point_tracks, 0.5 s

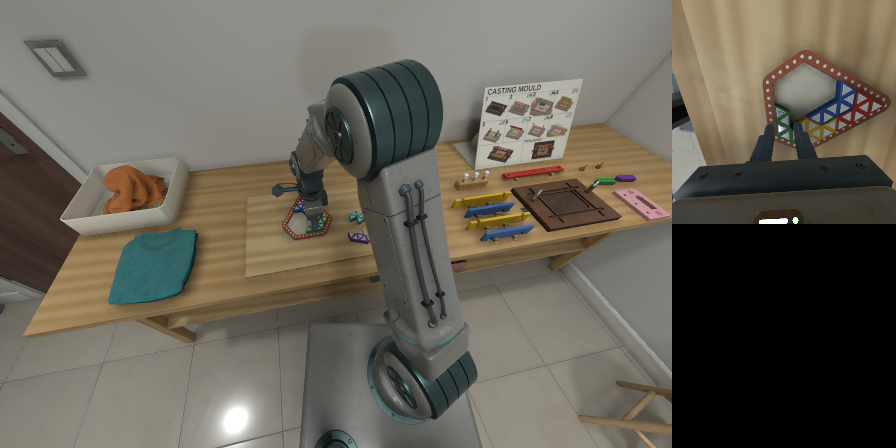R -70 -10 753, 0 61 79, -23 -77 60, 27. Camera 651, 0 -61 -79
0: (309.6, 192.8, 0.658)
1: (314.2, 225.7, 0.739)
2: (311.6, 214.3, 0.767)

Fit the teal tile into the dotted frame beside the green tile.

0: (350.1, 181.4, 0.680)
1: (355.1, 217.5, 0.753)
2: (341.5, 201.2, 0.796)
